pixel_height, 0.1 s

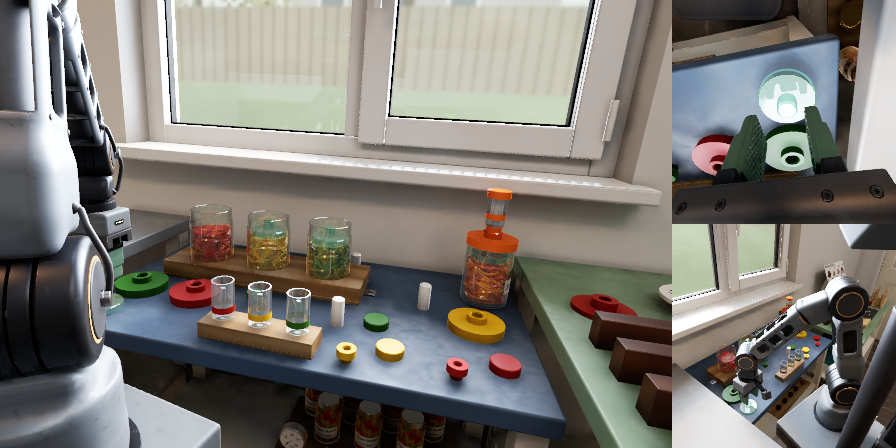R -371 269 616, 0 100 0, -97 0 24, 38. Base. Camera 338, 1 27 96, 100 -5 0

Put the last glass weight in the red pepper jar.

R097269069500500500494 B500500500
